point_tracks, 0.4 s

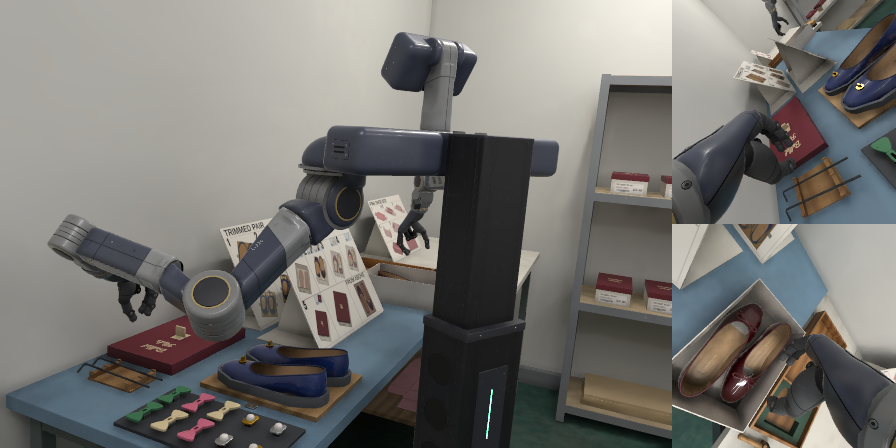R 277 83 1939, 39 90 20, -85 27 44, 58, tips 15 10 124, 24 84 126, 7 83 125, -10 41 66, -22 39 59. L -409 183 1173, -5 92 39, -47 32 -82, 16, tips 15 -31 124, 24 -62 125, 6 -62 125, -10 -40 65, -21 -39 59. Base. Camera 553, 6 -98 -16
0: (403.0, 215.7, 1.915)
1: (426.3, 244.3, 1.921)
2: (405.4, 250.1, 1.956)
3: (0.015, 0.010, 0.124)
4: (0.024, 0.084, 0.126)
5: (0.007, 0.083, 0.125)
6: (-0.010, 0.041, 0.066)
7: (-0.022, 0.039, 0.059)
10: (132.7, 259.3, 1.126)
11: (131.4, 315.0, 1.158)
12: (144.5, 307.2, 1.188)
13: (0.015, -0.031, 0.124)
14: (0.024, -0.062, 0.125)
15: (0.006, -0.062, 0.125)
16: (-0.010, -0.040, 0.065)
17: (-0.021, -0.039, 0.059)
base: (0.000, 0.000, 0.000)

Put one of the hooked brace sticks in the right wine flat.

0: (401.8, 214.2, 1.917)
1: (425.1, 242.8, 1.923)
2: (404.3, 248.6, 1.958)
7: (-0.021, 0.039, 0.059)
10: (101.4, 299.0, 1.117)
11: (111.3, 352.2, 1.158)
12: (124.3, 341.5, 1.186)
13: (0.015, -0.031, 0.125)
14: (0.024, -0.063, 0.125)
15: (0.006, -0.062, 0.126)
16: (-0.010, -0.040, 0.066)
17: (-0.021, -0.039, 0.060)
